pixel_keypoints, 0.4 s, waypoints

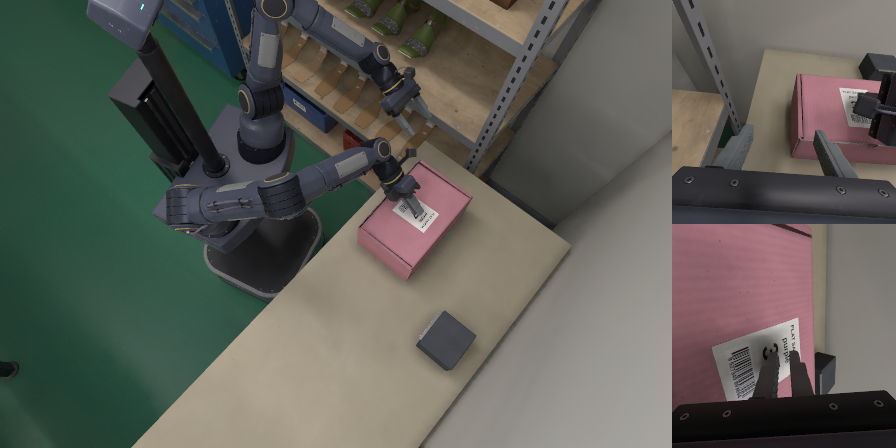R 235 -40 1275, 59 69 42, 47 13 -87, 12. L 241 -294 1280, 62 71 33, -67 70 -26, 70. Base. Camera 1329, -3 -36 -93

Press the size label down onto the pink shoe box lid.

R558431495575475498584478492 L558298500 B500500500
